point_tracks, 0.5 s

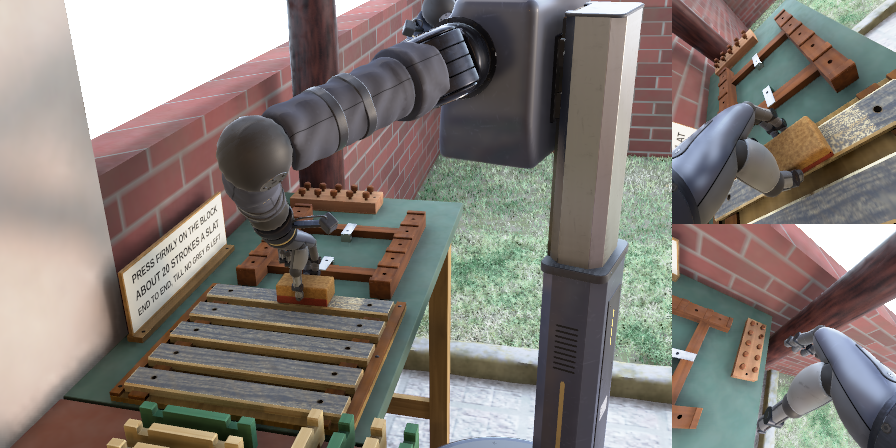R 134 -293 1700, 5 92 39, -83 -18 52, 96, tips 15 -12 123, 21 106 124, 4 106 125, -13 107 122, -28 104 102. L -59 114 1391, 5 92 39, -29 39 -87, 48, tips 16 -14 124, 24 -77 125, 7 -77 125, -10 -43 56, -22 -42 51. Base. Camera 691, -5 -92 -39
0: (392.5, 42.1, 1.653)
1: (416.1, 97.4, 1.670)
2: (371.9, 93.0, 1.731)
3: (0.015, -0.012, 0.123)
4: (0.021, 0.106, 0.124)
5: (0.004, 0.106, 0.125)
6: (-0.013, 0.107, 0.122)
7: (-0.028, 0.104, 0.102)
10: (298.8, 225.3, 1.345)
11: (297.4, 292.4, 1.362)
12: (309.4, 275.8, 1.421)
13: (0.016, -0.014, 0.124)
14: (0.024, -0.077, 0.125)
15: (0.007, -0.077, 0.125)
16: (-0.010, -0.043, 0.056)
17: (-0.022, -0.042, 0.051)
base: (0.000, 0.000, 0.000)

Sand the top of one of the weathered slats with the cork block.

0: (391.4, 42.5, 1.654)
1: (415.1, 97.7, 1.671)
2: (370.9, 93.4, 1.731)
10: (210.8, 222.6, 1.397)
11: (212.1, 285.4, 1.421)
12: (223.8, 273.0, 1.468)
13: (0.019, -0.058, 0.109)
14: (0.022, -0.055, 0.120)
15: (0.006, -0.055, 0.118)
17: (-0.021, -0.042, 0.051)
